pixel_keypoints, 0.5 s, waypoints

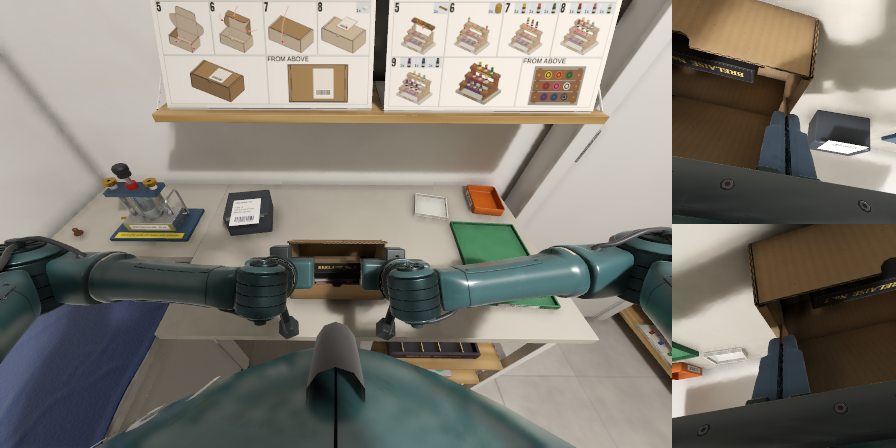R 99 85 528, 0 -1 100, -100 -2 0, 2. L -94 82 526, 0 0 100, -100 1 0, 2. Base. Head 0 46. Camera 545, 0 -70 -72

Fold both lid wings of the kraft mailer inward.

R559578503554559502539559502 L442574506450557504458557504 B500500500 E500500
